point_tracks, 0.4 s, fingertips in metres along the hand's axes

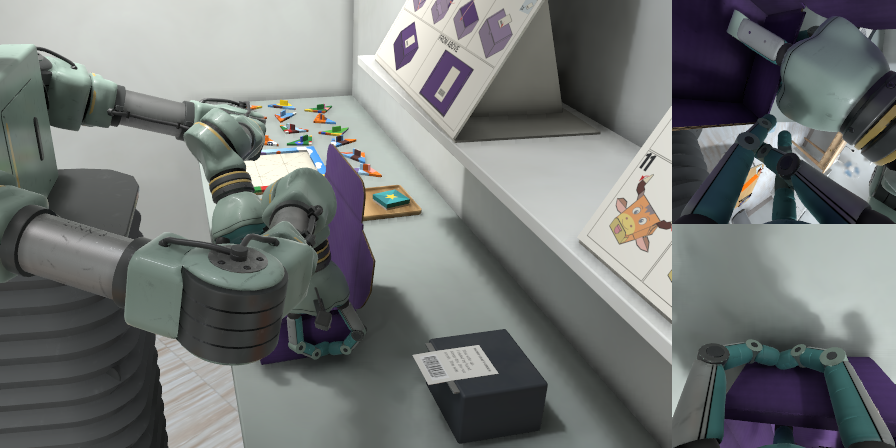R -15 183 1023, 13 88 45, -93 -4 36, 8, tips 0 -14 130, 0 -2 131, -18 10 132. L -94 102 972, 31 92 -22, 85 -38 -37, 29, tips 0 -33 130, 13 -12 155, -15 -8 155. Base. Camera 1386, 1 -90 -44
0: (311.8, 280.3, 0.969)
1: (333.6, 353.0, 1.018)
2: (315.3, 350.8, 1.028)
3 thumb: (0.000, -0.014, 0.130)
4 index: (0.000, -0.002, 0.131)
5 middle: (-0.018, 0.010, 0.132)
10: (239.9, 216.7, 0.998)
11: (280.3, 292.6, 0.963)
12: (250.4, 304.9, 0.981)
13 thumb: (0.000, -0.033, 0.130)
14 index: (0.013, -0.012, 0.155)
15 middle: (-0.015, -0.008, 0.155)
base: (0.000, 0.000, 0.000)

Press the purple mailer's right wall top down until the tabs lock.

0: (311.8, 280.3, 0.969)
1: (332.8, 352.9, 1.018)
2: (316.1, 350.9, 1.028)
3 thumb: (0.000, -0.011, 0.128)
4 index: (-0.009, -0.003, 0.124)
5 middle: (-0.008, 0.005, 0.126)
10: (239.9, 230.9, 1.010)
11: (280.8, 306.0, 0.976)
12: (251.0, 318.2, 0.993)
14 index: (0.013, -0.012, 0.156)
15 middle: (-0.016, -0.008, 0.156)
